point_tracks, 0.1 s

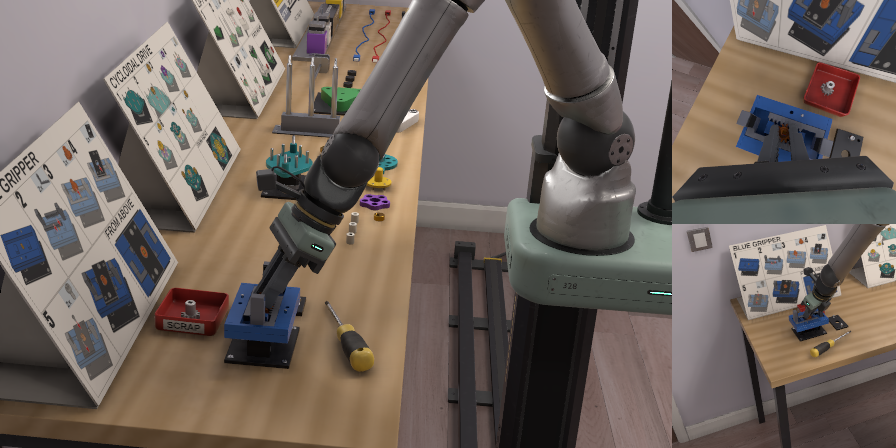R -97 97 1465, -52 83 20, -30 -40 87, 13. Camera 765, 4 -91 -40
0: (309.5, 221.2, 1.442)
1: (267.5, 299.0, 1.451)
2: (261.6, 288.0, 1.480)

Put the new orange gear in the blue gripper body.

0: (309.6, 221.8, 1.442)
1: (266.4, 297.3, 1.457)
2: (262.8, 290.7, 1.474)
